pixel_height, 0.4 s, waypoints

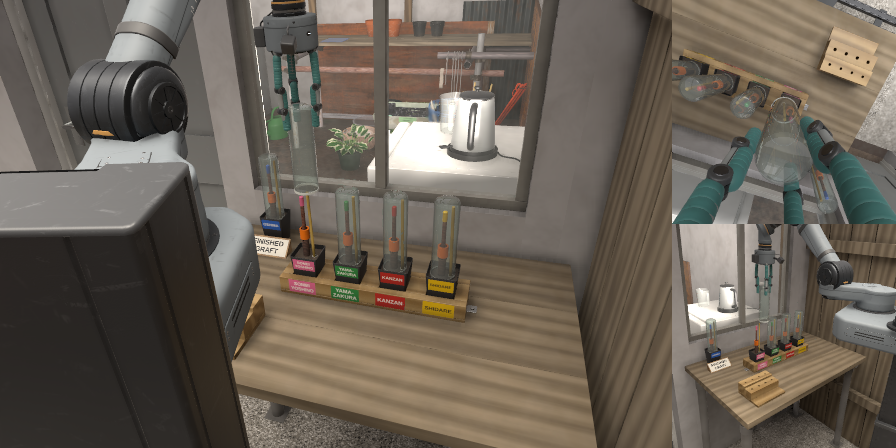R -90 283 963, 1 100 0, -72 0 -69, 52. Base. Camera 723, -3 48 87, 100 5 0

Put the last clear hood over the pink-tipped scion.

R295113442500505501498 B500500500
